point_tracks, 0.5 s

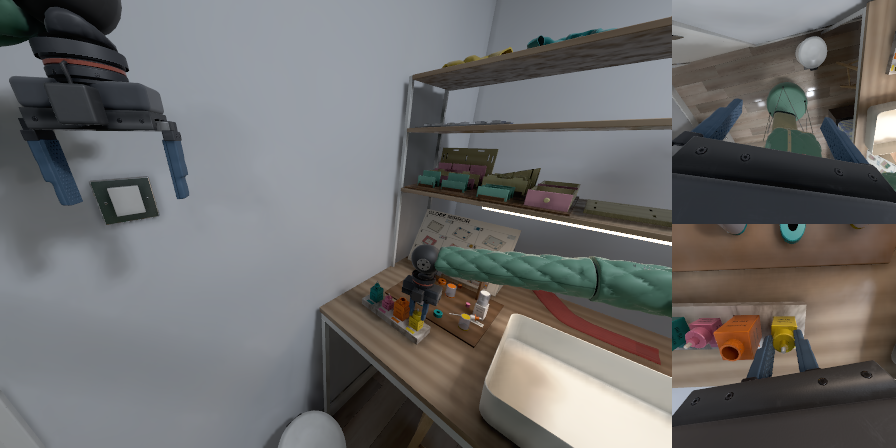R 273 300 750, 0 94 35, 78 22 -59, 28. L -269 -42 290, 0 94 35, 96 -9 26, 110. Base. Camera 626, 0 -94 -35
0: (421.5, 282.3, 0.708)
1: (409.7, 309.4, 0.764)
2: (423.8, 315.9, 0.736)
10: (92.0, 83.5, 0.248)
11: (184.2, 187.9, 0.307)
12: (63.1, 193.6, 0.273)
base: (0.000, 0.000, 0.000)

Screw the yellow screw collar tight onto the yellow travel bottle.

0: (421.7, 282.9, 0.708)
1: (411.7, 309.9, 0.764)
2: (421.9, 316.4, 0.736)
10: (91.8, 83.5, 0.248)
11: (184.1, 187.8, 0.307)
12: (63.2, 193.7, 0.273)
